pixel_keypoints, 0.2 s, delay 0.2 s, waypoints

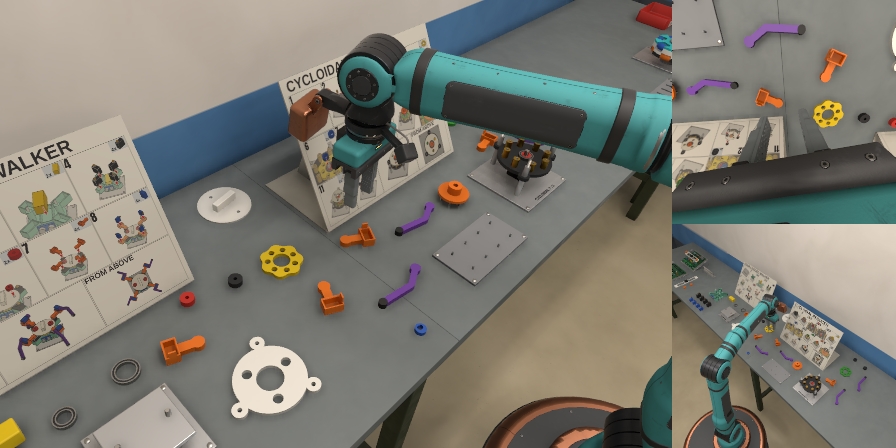R 39 -53 904, -7 72 69, -59 53 -61, 39. Base. Camera 741, 7 -72 -69

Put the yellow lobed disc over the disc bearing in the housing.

R488381481495456483474483484 B500500500
